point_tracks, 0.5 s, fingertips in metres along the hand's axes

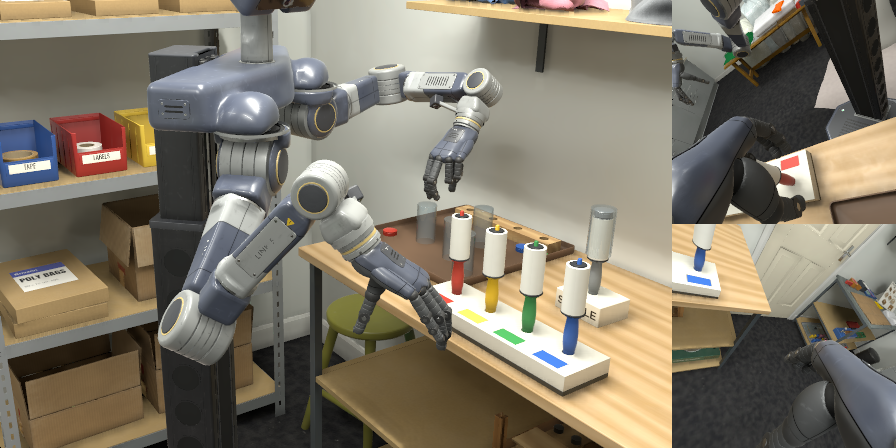R 91 151 1095, -1 94 34, 98 7 -18, 96, tips 15 -12 123, 21 106 124, 4 106 125, -13 107 122, -28 104 102. L 231 -74 1664, 0 94 34, 66 -25 70, 54, tips 15 -12 124, 24 -81 126, 7 -81 125, -10 -40 64, -22 -39 59. Base. Camera 731, 1 -94 -34
0: (402.5, 251.1, 1.054)
1: (359.0, 325.4, 1.105)
2: (440.3, 333.3, 1.085)
3 thumb: (0.015, -0.012, 0.123)
4 index: (0.021, 0.106, 0.124)
5 middle: (0.004, 0.106, 0.125)
6 ring: (-0.013, 0.107, 0.122)
7 little: (-0.028, 0.104, 0.102)
10: (444.5, 134.5, 1.623)
11: (451.3, 185.1, 1.690)
12: (431.9, 192.8, 1.638)
13 thumb: (0.015, -0.012, 0.124)
14 index: (0.024, -0.081, 0.126)
15 middle: (0.007, -0.081, 0.125)
16 ring: (-0.010, -0.040, 0.064)
17 little: (-0.022, -0.039, 0.059)
base: (0.000, 0.000, 0.000)

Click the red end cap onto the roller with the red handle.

0: (402.5, 251.6, 1.053)
1: (358.9, 325.9, 1.105)
2: (440.2, 333.8, 1.084)
10: (425.0, 141.7, 1.743)
11: (431.5, 188.6, 1.811)
12: (413.4, 195.9, 1.758)
16 ring: (-0.010, -0.040, 0.066)
17 little: (-0.021, -0.039, 0.060)
